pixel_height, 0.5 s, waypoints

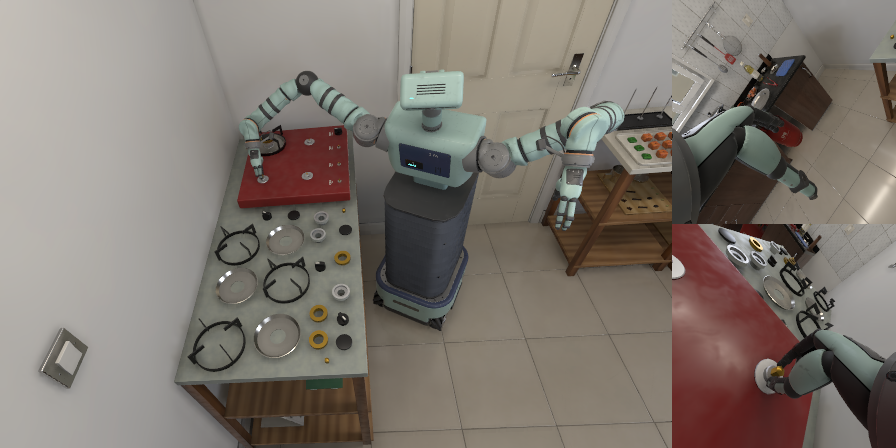R -411 1035 1260, 0 100 0, 5 0 -100, 7, tips 14 25 104, 13 54 105, 5 36 60. L 478 733 672, 0 100 0, 24 0 97, 81, tips 13 10 103, 18 -89 104, 3 -90 105. Base. Camera 1118, -7 73 68, 100 9 0

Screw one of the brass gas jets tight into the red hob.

R261174083500380500501t500500500i500500500m500500503 L557211385500500500500 B500500500
